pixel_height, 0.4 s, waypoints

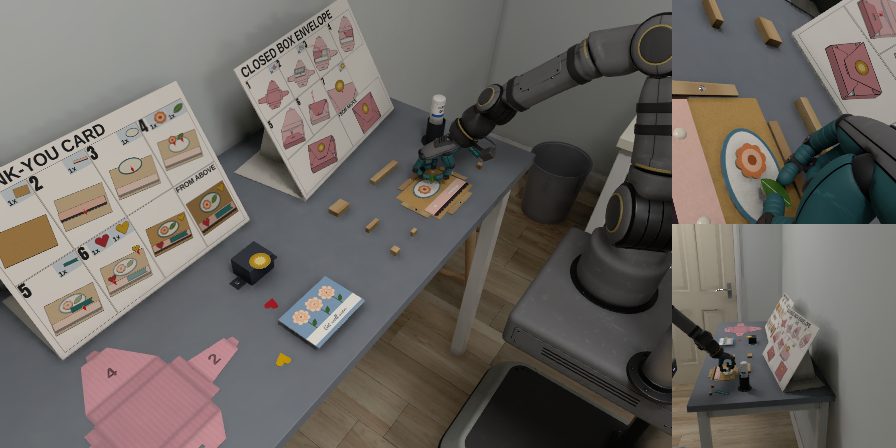R 206 752 934, 0 100 0, -99 0 15, 4, tips 15 27 91, 16 49 91, 5 38 54. Base. Camera 765, 0 69 73, 100 0 0

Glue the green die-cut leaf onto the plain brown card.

R428182001500498500501t500499500i500501500m500500500 B500500500
